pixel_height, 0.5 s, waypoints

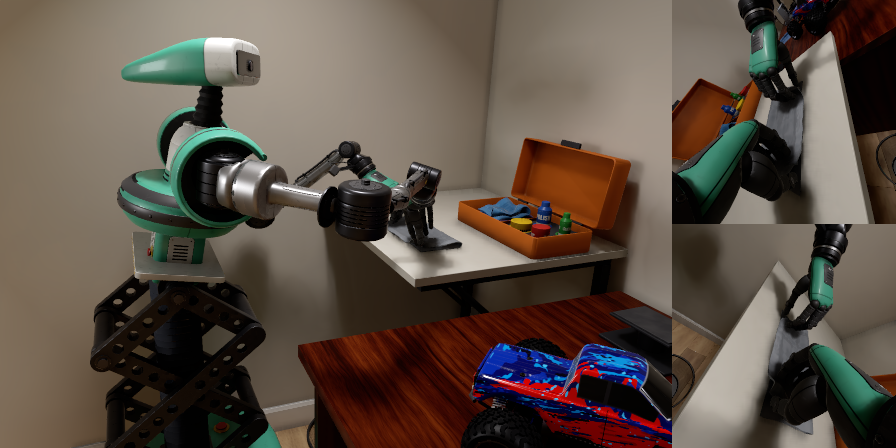R 215 472 1360, 22 97 8, -15 -5 99, 27, tips 15 26 124, 21 68 125, 4 68 125, -13 68 122, -28 68 109. L 149 471 1517, 20 98 7, -75 10 65, 26, tips 15 -26 124, 21 -67 126, 4 -67 125, -12 -64 122, -28 -67 110. Base. Camera 498, 0 31 95, 100 -1 0

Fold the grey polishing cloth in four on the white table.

R418236029500500500502t500499500i500501501m500501500r501502499l501503499 L385215031500500500502t500502500i500498500m500498500r499495499l501497499 B500500500
